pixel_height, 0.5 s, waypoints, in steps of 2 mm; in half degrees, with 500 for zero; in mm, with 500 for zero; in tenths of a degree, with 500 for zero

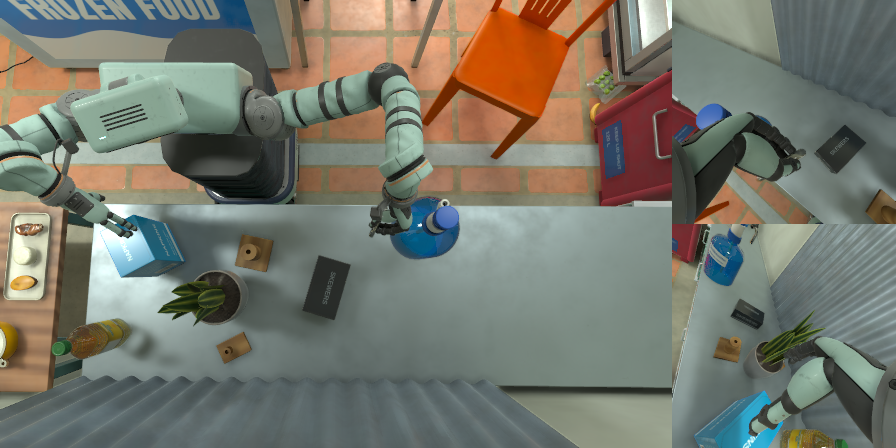R -483 843 124, 0 100 0, 71 0 -70, 81, tips 13 -10 103, 18 89 104, 4 90 105. L 80 842 96, -58 80 -16, -77 -48 41, 5, tips 14 -29 104, 18 -47 105, 4 -46 105. Base. Camera 1941, -1 99 12, 100 1 0

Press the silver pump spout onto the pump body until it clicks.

R115213549t500500500m500500500 L446186556501481502495t501486495i499508497m500506497 B500500500
